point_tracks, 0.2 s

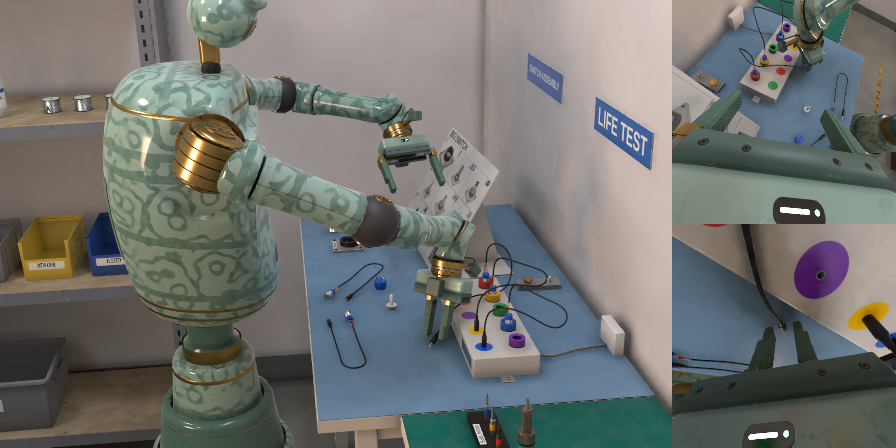R 205 222 1842, -16 98 9, 79 18 -58, 26. L 186 -93 2053, 28 84 -46, -94 15 -29, 110. Base. Camera 898, -4 -93 -35
0: (444.5, 273.7, 1.831)
1: (425.0, 327.7, 1.856)
2: (444.2, 333.4, 1.829)
10: (399.8, 140.8, 2.109)
11: (389.9, 186.3, 2.034)
12: (441.7, 178.5, 2.072)
base: (0.000, 0.000, 0.000)

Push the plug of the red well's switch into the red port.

0: (444.5, 275.4, 1.832)
1: (425.2, 329.4, 1.857)
2: (444.4, 335.1, 1.830)
10: (399.8, 140.8, 2.109)
11: (389.9, 186.3, 2.034)
12: (441.8, 178.5, 2.072)
